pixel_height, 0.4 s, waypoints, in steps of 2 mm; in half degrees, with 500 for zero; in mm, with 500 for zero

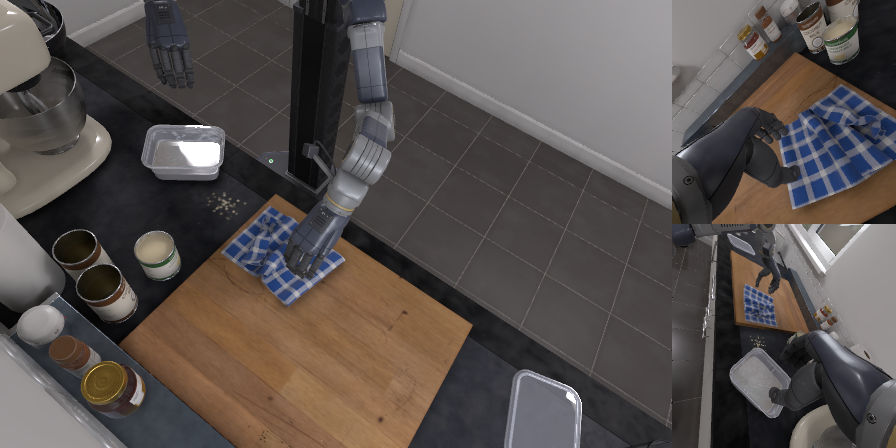R -249 622 759, 3 100 -9, 34 -10 -94, 46, tips 15 17 124, 21 78 125, 4 77 125, -12 78 122, -28 80 109. L 30 753 416, 0 100 0, 66 0 75, 52, tips 15 -13 124, 21 -81 126, 4 -80 125, -13 -81 122, -28 -83 109. Camera 1754, 10 83 54, 99 -12 0

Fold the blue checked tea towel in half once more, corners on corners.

R184073566500500500501t500500500i500500500m500500500r500500500l500500500 L310255501500535500499t500500500i500500500m500500500r500500500l500501501
